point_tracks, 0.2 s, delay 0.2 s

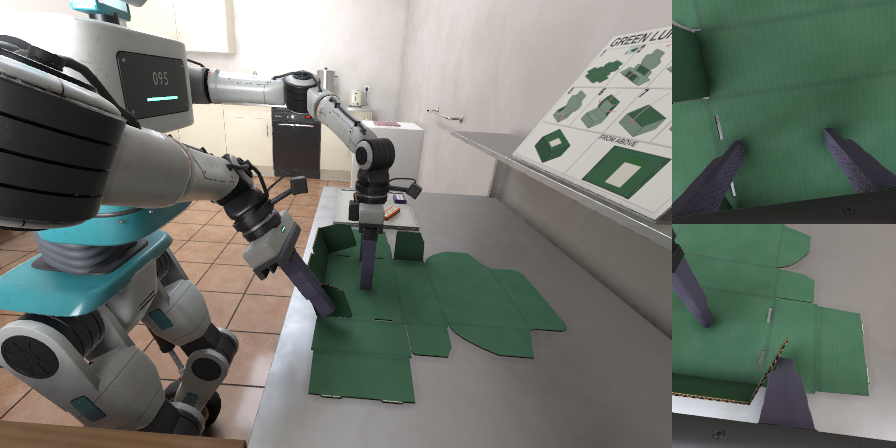R -18 139 561, 55 79 29, -7 38 -92, 0. L 66 103 746, -4 92 39, -6 39 -92, 105. Camera 398, 5 -92 -39
0: (281.9, 251.0, 0.527)
1: (324.7, 301.4, 0.571)
2: (323.5, 308.7, 0.552)
10: (368.6, 219.3, 0.699)
11: (365.1, 284.1, 0.689)
12: (363.9, 255.4, 0.803)

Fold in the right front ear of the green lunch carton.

0: (291.6, 238.6, 0.582)
1: (330.2, 285.3, 0.626)
2: (329.3, 291.5, 0.607)
10: (367.3, 224.8, 0.704)
11: (363.2, 289.2, 0.694)
12: (362.2, 259.9, 0.809)
